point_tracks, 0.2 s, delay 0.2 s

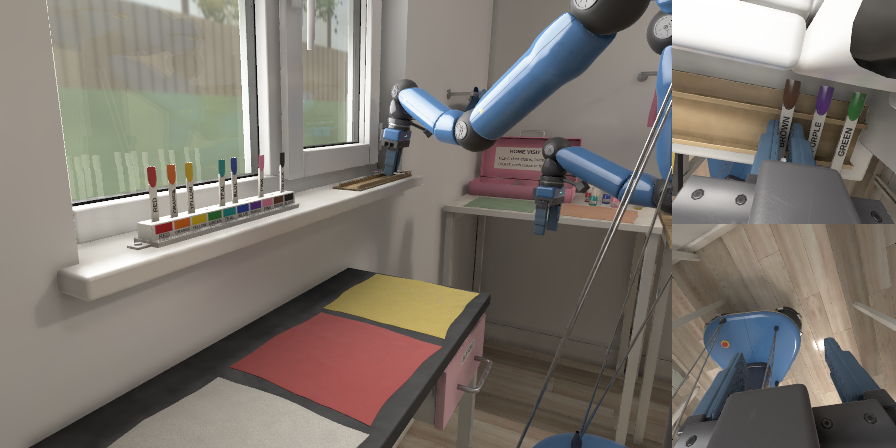R 606 13 1355, -4 98 20, 69 -11 72, 87. L 161 -156 1379, -15 94 30, 50 -19 85, 14. Base. Camera 1163, 0 -97 -23
0: (550.6, 186.1, 1.331)
1: (537.9, 229.7, 1.316)
2: (551.6, 225.2, 1.393)
10: (397.4, 128.9, 1.342)
11: (392.0, 169.3, 1.393)
12: (387.4, 170.5, 1.364)
base: (0.000, 0.000, 0.000)

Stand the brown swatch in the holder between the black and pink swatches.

0: (550.7, 186.1, 1.331)
1: (538.0, 229.8, 1.316)
2: (551.6, 225.3, 1.393)
10: (397.4, 128.8, 1.342)
11: (391.6, 169.3, 1.391)
12: (387.7, 170.3, 1.366)
